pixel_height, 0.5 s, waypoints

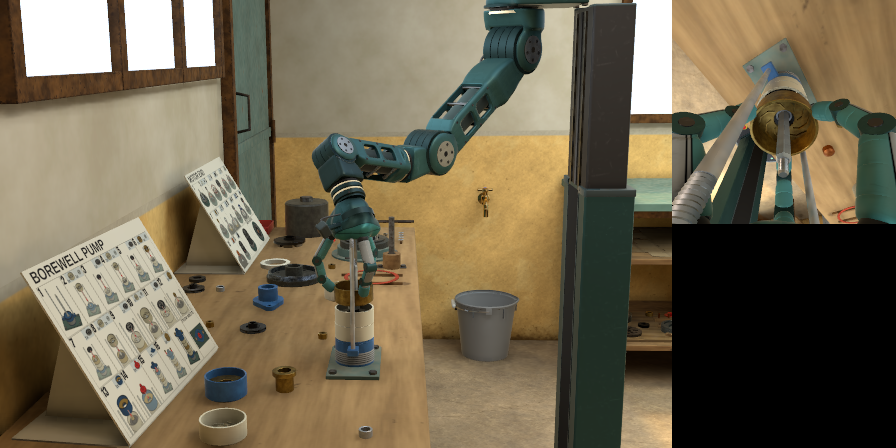R 25 411 1461, 0 100 0, -44 0 90, 66, tips 0 -40 150, 35 20 150, -37 21 150. Base. Camera 565, 0 20 98, 100 2 0

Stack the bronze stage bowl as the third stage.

R353288145497500501485t500520494i473489490m529483487 B500500500
